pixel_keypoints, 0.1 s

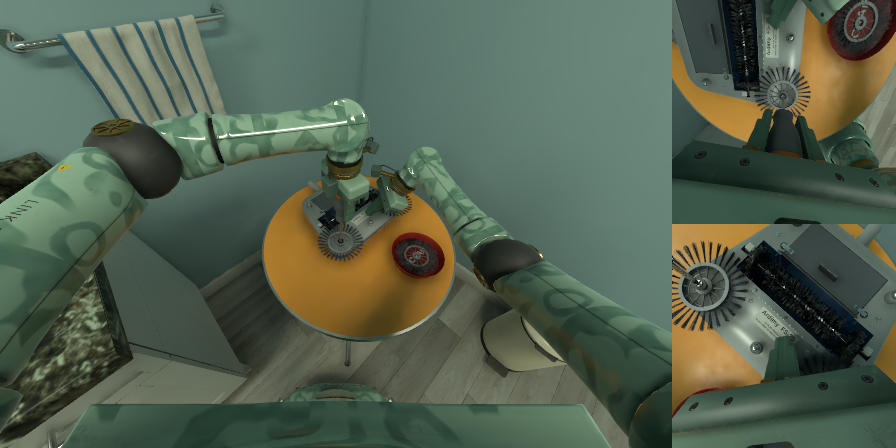R 107 -39 695, -51 50 69, -12 -84 52, 0. L 18 -32 534, 1 62 79, 53 66 -53, 32. Base. Head 0 52. Camera 1335, 0 -62 -79

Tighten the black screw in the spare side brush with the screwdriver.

R559447509534488505531476512 L508421511508485523507477494 B500500500
